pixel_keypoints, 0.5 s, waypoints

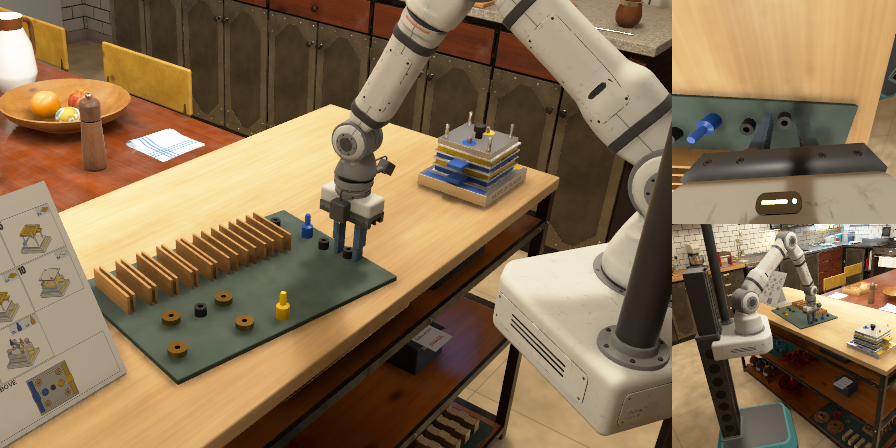R 22 48 1491, -6 88 48, 77 35 -53, 32. Base. Camera 775, 5 -88 -48

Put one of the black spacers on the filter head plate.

R516447499507532493515538504 B500500500
